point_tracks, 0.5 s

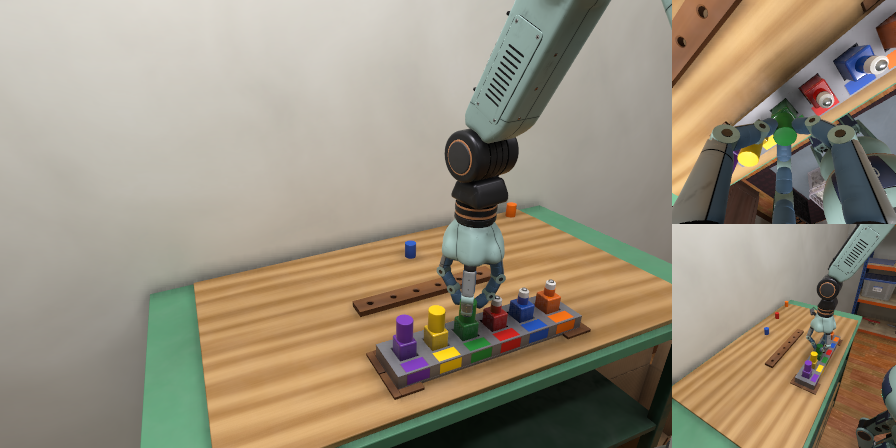R 216 128 700, 6 90 43, 65 29 -70, 20, tips 0 -16 146, 16 10 146, -16 10 145. Base. Camera 1376, -6 -91 -42
0: (472.4, 235.8, 0.649)
1: (456.4, 295.8, 0.714)
2: (477.5, 305.9, 0.686)
3: (0.000, -0.016, 0.146)
4: (0.016, 0.010, 0.146)
5: (-0.016, 0.010, 0.145)
base: (0.000, 0.000, 0.000)

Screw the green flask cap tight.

0: (472.5, 236.0, 0.649)
1: (460.7, 297.5, 0.710)
2: (473.3, 304.5, 0.690)
3: (0.000, -0.010, 0.143)
4: (0.007, 0.004, 0.141)
5: (-0.007, 0.004, 0.141)
